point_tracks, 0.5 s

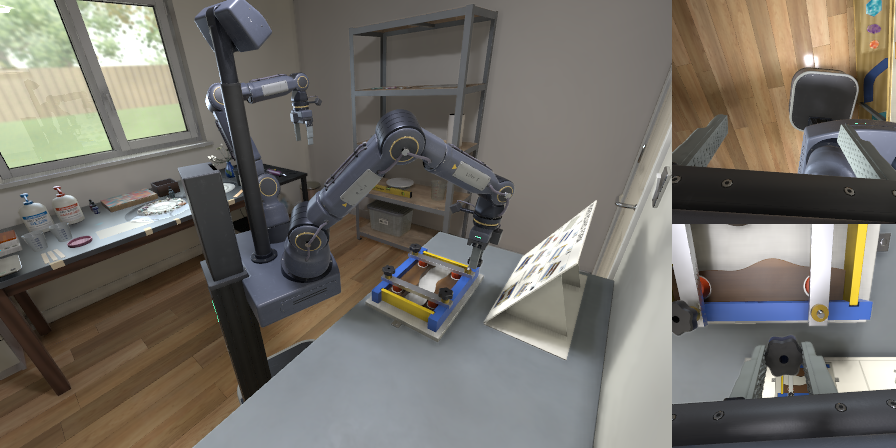R 405 107 874, 0 88 47, 61 -37 70, 34. L -135 -360 1288, 6 90 44, 52 35 -78, 110. Base. Camera 653, -6 -89 -44
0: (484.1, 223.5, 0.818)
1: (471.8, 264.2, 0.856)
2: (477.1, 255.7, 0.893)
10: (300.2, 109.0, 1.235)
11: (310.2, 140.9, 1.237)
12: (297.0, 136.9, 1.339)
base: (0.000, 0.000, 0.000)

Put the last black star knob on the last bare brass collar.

0: (478.9, 223.0, 0.875)
1: (470.2, 261.2, 0.912)
2: (468.7, 253.5, 0.949)
10: (300.1, 109.0, 1.235)
11: (310.1, 140.9, 1.237)
12: (297.0, 136.8, 1.339)
